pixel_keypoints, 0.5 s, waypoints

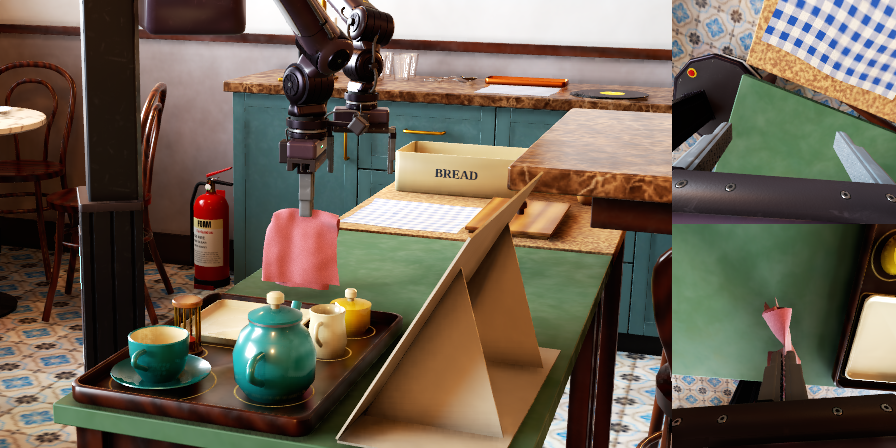R -49 -25 1857, -2 97 23, -15 23 -96, 2. L 50 -116 2281, -1 97 24, 100 3 -4, 110. Base. Camera 557, 1 -97 -23

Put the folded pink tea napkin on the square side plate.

R454378469455486468451489471 L524326500555415500492413500 B500500500
